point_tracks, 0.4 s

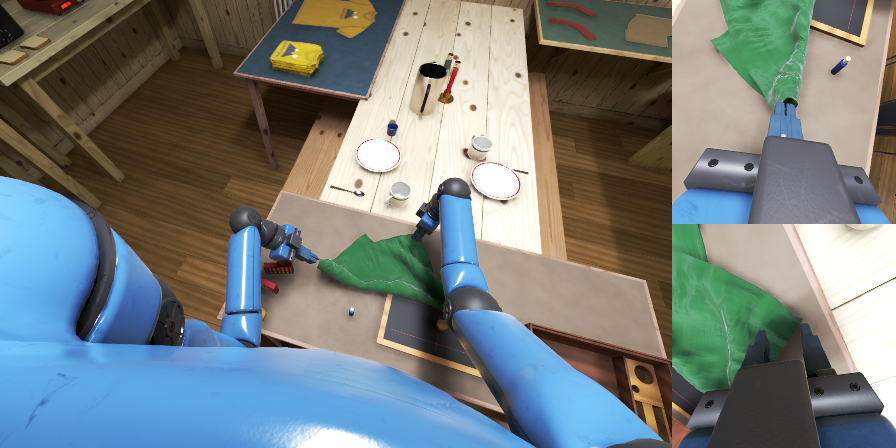R 272 25 921, -13 47 87, 60 -67 45, 42. L -72 100 823, 66 47 58, -16 85 -51, 1. Base. Camera 867, 0 -51 -86
0: (435.3, 211.8, 0.816)
1: (414.7, 237.2, 0.907)
2: (423.6, 224.2, 0.935)
10: (277.7, 239.3, 0.753)
11: (309.3, 260.8, 0.817)
12: (310.8, 254.2, 0.828)
base: (0.000, 0.000, 0.000)

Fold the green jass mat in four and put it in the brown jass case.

0: (431.6, 211.3, 0.832)
1: (412.5, 236.6, 0.923)
2: (421.5, 223.8, 0.950)
10: (277.6, 239.3, 0.752)
11: (309.3, 260.8, 0.817)
12: (310.7, 254.4, 0.827)
